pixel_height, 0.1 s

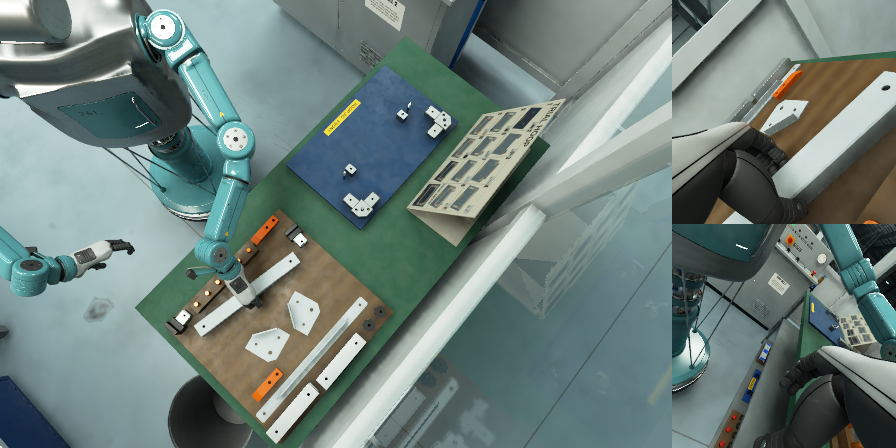R -615 1095 162, 0 100 0, 81 0 59, 63, tips 15 8 124, 21 86 125, 4 86 126. L -253 1169 65, 0 100 0, -61 0 79, 34, tips 15 -22 124, 21 -71 125, 4 -72 125. Base. Camera 1201, 0 97 23, 100 0 0

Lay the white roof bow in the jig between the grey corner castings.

R113256105500500500499t500500500i500501500m500500500 L249291051499503500485t502474492i499518495m500509497 B500500500
